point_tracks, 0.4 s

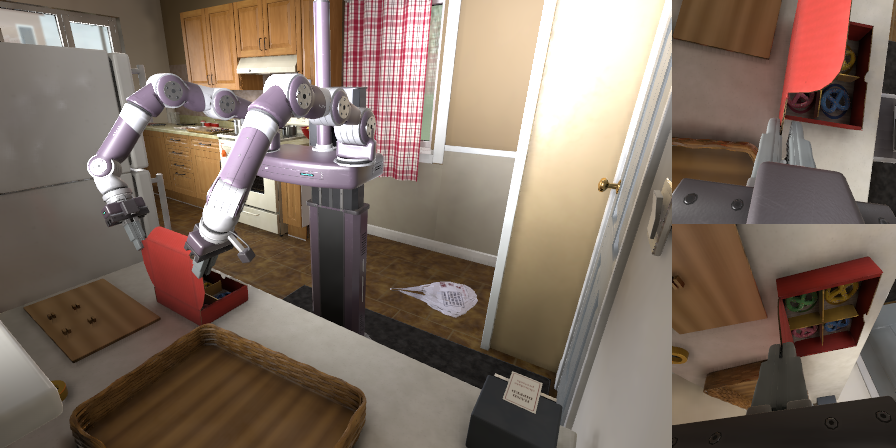R -522 55 956, 41 91 3, 59 -29 75, 1. L -311 105 825, -44 70 56, 57 -27 78, 10. Base. Camera 566, 1 -93 -36
0: (120.9, 202.7, 0.952)
1: (136.2, 244.9, 0.948)
2: (144.1, 242.2, 0.964)
10: (213.5, 232.8, 0.758)
11: (206.3, 265.9, 0.837)
12: (195.2, 270.8, 0.814)
base: (0.000, 0.000, 0.000)

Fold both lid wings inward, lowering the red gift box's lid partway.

0: (122.5, 202.7, 0.956)
1: (136.7, 244.9, 0.949)
2: (145.2, 242.2, 0.966)
10: (214.5, 232.9, 0.760)
11: (204.5, 267.0, 0.834)
12: (196.8, 270.3, 0.817)
